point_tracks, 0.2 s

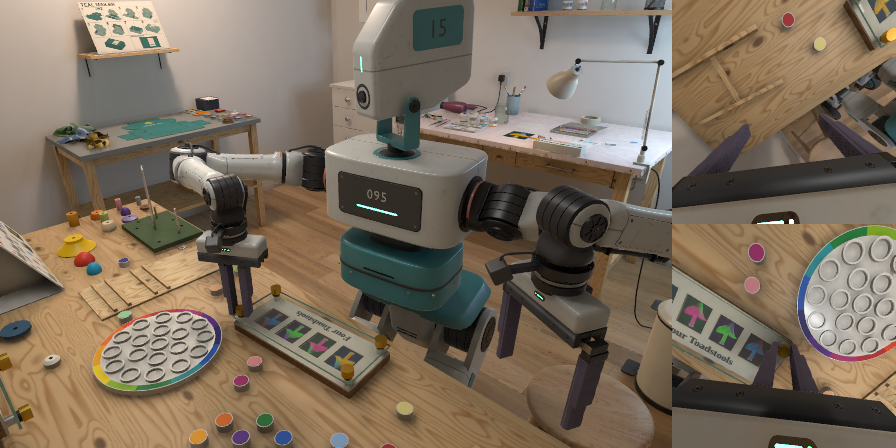R -198 175 962, 3 90 43, -97 -9 24, 22. L 283 223 659, 2 90 44, -31 -41 86, 128. Base. Camera 617, -3 -90 -43
0: (232.6, 257.1, 0.911)
1: (248.9, 308.9, 0.957)
2: (230.5, 306.2, 0.967)
10: (549.9, 311.4, 0.606)
11: (502.5, 346.6, 0.722)
12: (573.5, 420.7, 0.595)
base: (0.000, 0.000, 0.000)

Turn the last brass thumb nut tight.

0: (232.6, 257.3, 0.912)
1: (244.5, 310.7, 0.953)
2: (234.8, 304.7, 0.973)
10: (549.9, 311.3, 0.605)
11: (502.5, 346.5, 0.722)
12: (573.5, 420.6, 0.595)
